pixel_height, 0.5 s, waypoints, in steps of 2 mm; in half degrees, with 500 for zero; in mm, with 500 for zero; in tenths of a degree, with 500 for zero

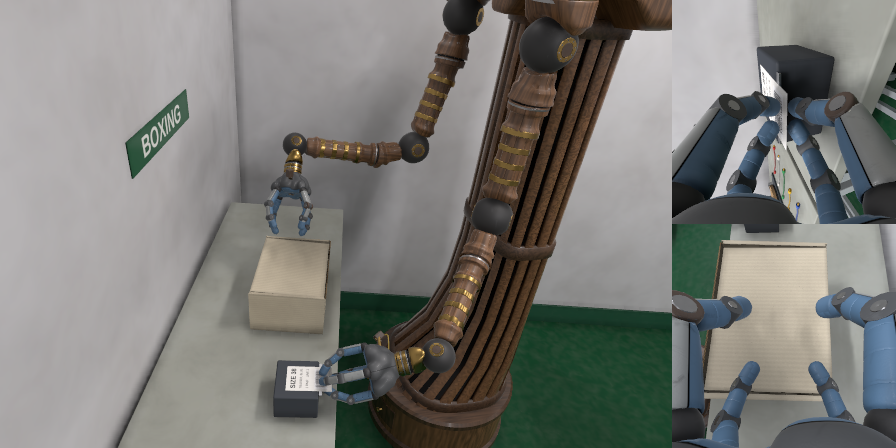R -107 797 1281, -1 71 -71, -70 49 51, 100, tips 0 -60 179, 60 0 179, 0 60 178, -60 0 179. L 35 953 810, -94 34 -2, 23 66 71, 22, tips 0 20 179, 20 0 180, 0 -21 179, -20 0 180. Base. Camera 1827, 3 52 85, 100 -6 0

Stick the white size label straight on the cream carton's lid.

R287226515500500500501i500500500m500500500r500500500 L327379437500500500485t500490500i497500499m500506499r512500499 B500500500
